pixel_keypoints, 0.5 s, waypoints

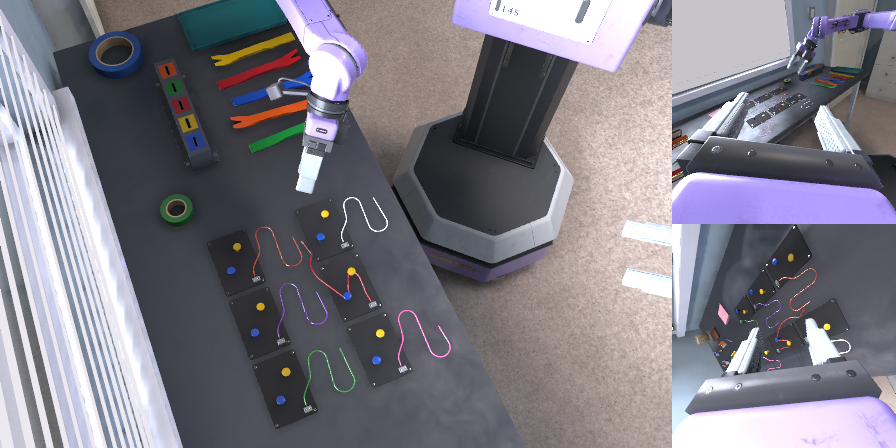R -51 -83 1229, -26 84 47, 0 -49 87, 60. L 444 43 1055, -96 -21 18, 28 -67 69, 94. Camera 1233, 0 -44 -90

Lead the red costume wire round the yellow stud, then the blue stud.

R487330497469440498471409498 L869568500
